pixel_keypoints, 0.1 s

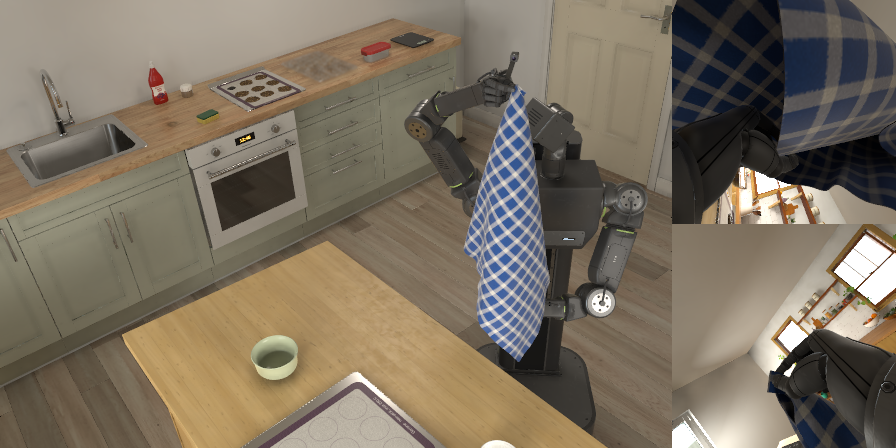R 386 -290 1415, 39 32 -86, -91 4 -41, 0, tips 13 33 103, 14 46 104, 5 38 53, -8 36 47, -18 35 43. L 429 201 1715, -59 -37 -71, -58 -41 70, 5, tips 13 -27 104, 13 -53 105, 5 -37 62, -8 -34 55, -18 -33 50. Camera 2217, -10 -82 -56

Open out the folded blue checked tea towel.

R643288500t501509497i501492497m500500500r500500500l500500500 L679631500658610498663615502t500496500i500504500m500500500r500500500l500500500
